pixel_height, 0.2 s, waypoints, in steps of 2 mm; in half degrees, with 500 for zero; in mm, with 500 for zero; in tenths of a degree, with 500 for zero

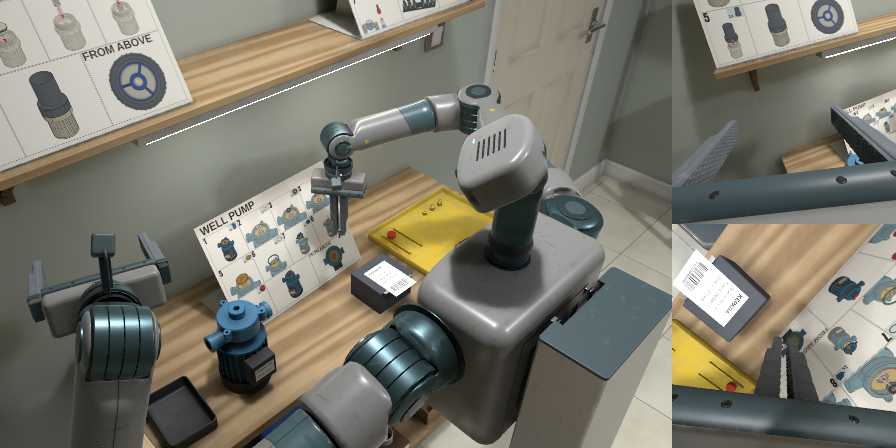R -4 963 1234, 0 100 0, -98 0 21, 8. L -342 543 639, -44 28 85, 89 3 45, 128. Base. Camera 1939, -1 61 79, 100 1 0

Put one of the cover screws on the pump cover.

R321235496500456501493 L092256698500500500500 B500500500
